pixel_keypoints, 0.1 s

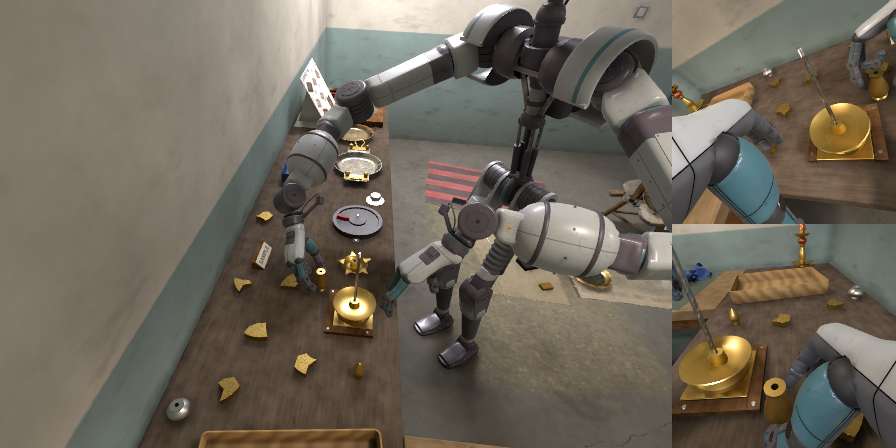R -56 159 1094, 50 79 35, -37 56 -74, 33, tips 21 21 153, 21 95 154, 9 54 93. L 187 181 917, -4 79 61, 90 -24 36, 119, tips 22 14 152, 30 -130 154, 6 -130 154. Base. Camera 839, 4 -79 -61

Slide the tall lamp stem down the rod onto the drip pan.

R461538507486574509478595503t500500500i500500500m500500500 L582555500 B500500500
